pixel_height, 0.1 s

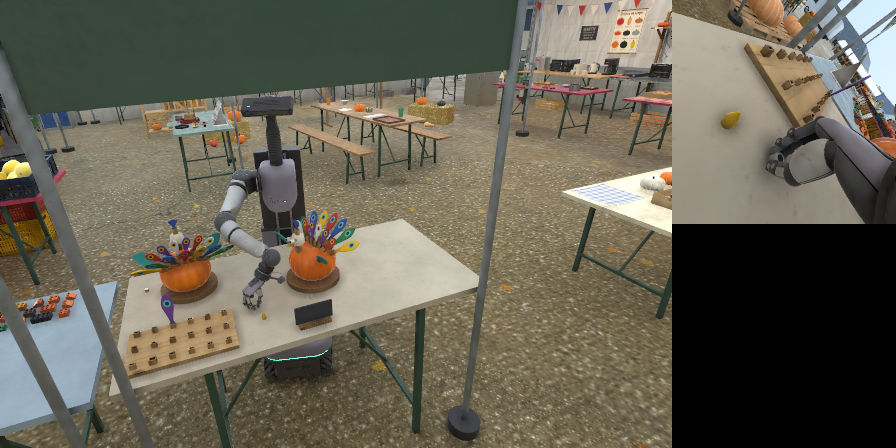R -357 920 1217, 0 100 0, -85 0 -52, 7, tips 13 28 104, 20 45 105, 5 49 105, -9 34 52. Base. Camera 936, -2 43 90, 100 5 0

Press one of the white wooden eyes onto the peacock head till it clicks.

R251299046502503497493t500510497i499496498m500494498r500500499 B500500500
